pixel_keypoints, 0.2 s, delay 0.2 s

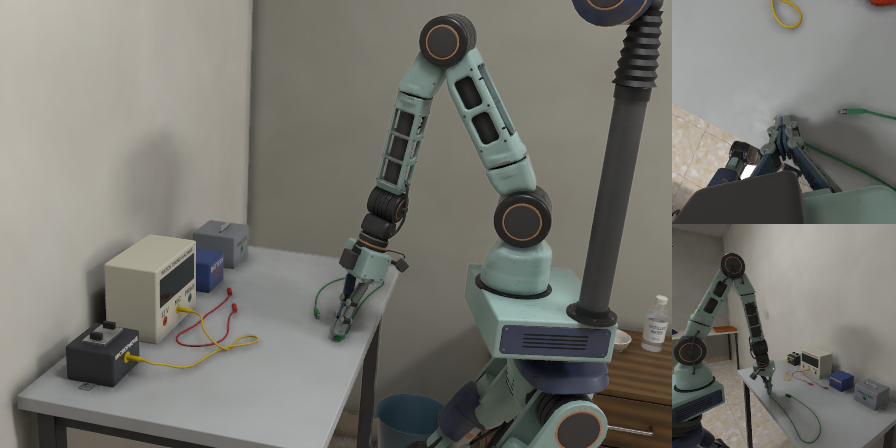R 7 216 1586, -36 92 14, -46 -30 83, 0. Base. Camera 727, 6 -95 -31

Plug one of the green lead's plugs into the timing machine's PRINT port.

R521573500503655498498648502 B500500500
